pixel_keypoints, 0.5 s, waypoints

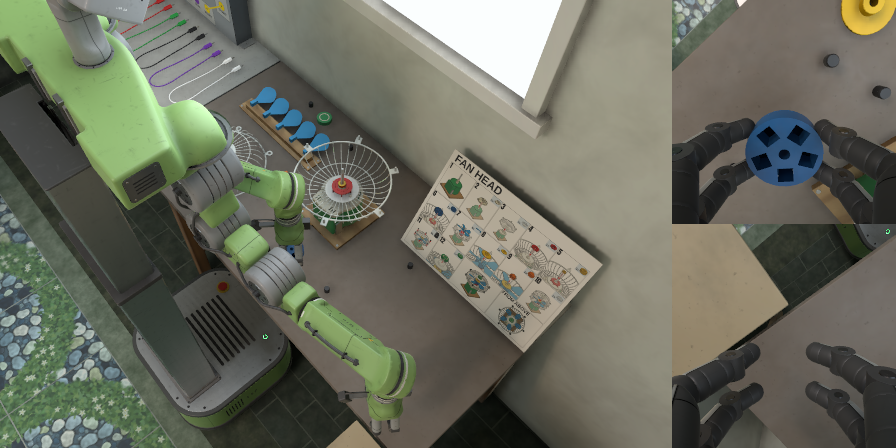R 94 393 1232, 0 53 85, -12 -84 53, 36, tips 19 -26 147, 18 26 146, -18 26 147, -18 -26 147. L -109 65 1452, 0 54 84, -4 -84 54, 46, tips 19 31 146, 18 -31 146, -18 -29 146, -18 30 146. Base. Camera 1350, 0 -54 -84

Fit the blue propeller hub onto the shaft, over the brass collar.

R547751500545797498541753501t500500500i500500500m500500500r500501500 L462430448463462450466488455t500492498i500513497m500510498r500488497 B500500500
